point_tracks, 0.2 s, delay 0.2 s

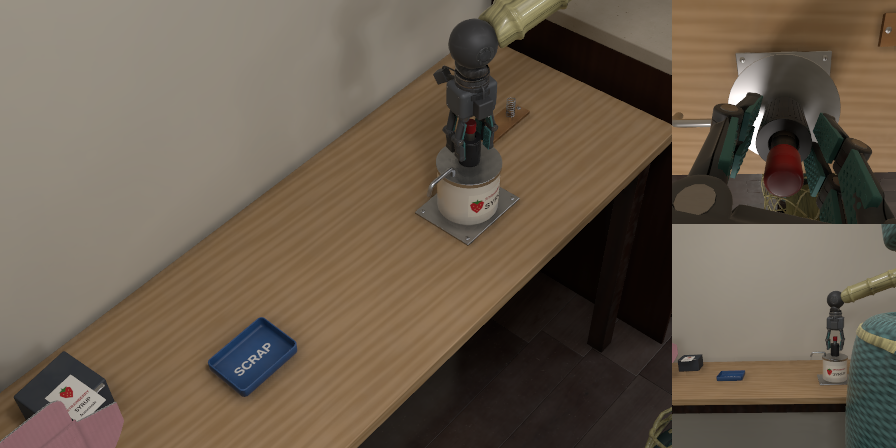R 258 -160 1931, 7 68 73, 88 -39 28, 51. Base. Camera 1502, -7 -68 -73
0: (470.6, 91.7, 1.844)
1: (453.2, 147.0, 1.921)
2: (484.4, 133.5, 1.941)
base: (0.000, 0.000, 0.000)

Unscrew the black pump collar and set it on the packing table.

0: (470.8, 91.4, 1.843)
1: (451.4, 136.2, 1.941)
2: (487.3, 143.4, 1.920)
